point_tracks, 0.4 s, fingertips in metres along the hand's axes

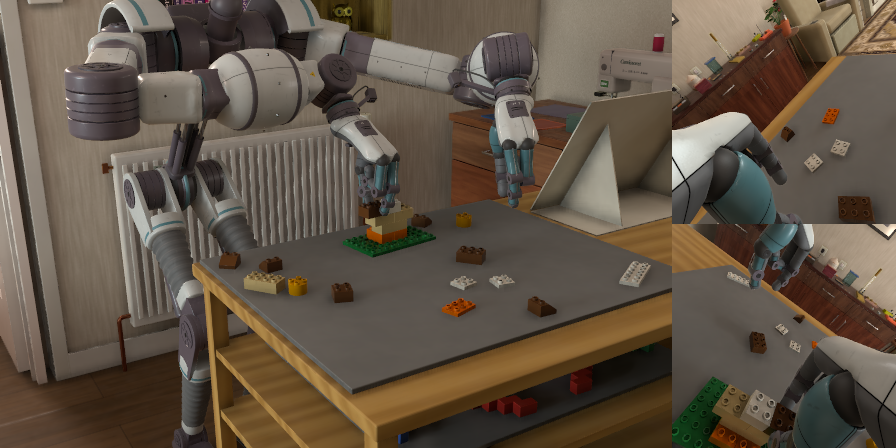R 77 -40 1530, 2 95 32, 57 25 -78, 13, tips 21 36 153, 23 81 154, 9 56 79. L 308 -58 1423, 2 95 32, -10 -31 94, 23, tips 21 -28 153, 22 -88 155, 9 -55 92. Base. Camera 546, -2 -95 -32
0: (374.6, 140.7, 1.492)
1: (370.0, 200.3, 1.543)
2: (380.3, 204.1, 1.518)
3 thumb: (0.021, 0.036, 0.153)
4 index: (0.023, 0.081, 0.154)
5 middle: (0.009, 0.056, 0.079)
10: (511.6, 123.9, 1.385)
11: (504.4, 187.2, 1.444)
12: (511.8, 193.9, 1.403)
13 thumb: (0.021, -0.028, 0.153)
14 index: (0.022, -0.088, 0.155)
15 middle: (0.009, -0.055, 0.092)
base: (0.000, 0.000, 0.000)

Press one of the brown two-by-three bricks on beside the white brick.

0: (374.9, 139.1, 1.491)
1: (369.7, 198.6, 1.543)
2: (380.8, 202.8, 1.515)
3 thumb: (0.021, 0.034, 0.153)
4 index: (0.023, 0.082, 0.154)
10: (484.6, 146.5, 1.401)
11: (482.2, 208.4, 1.458)
12: (481.0, 215.5, 1.419)
15 middle: (0.009, -0.054, 0.092)
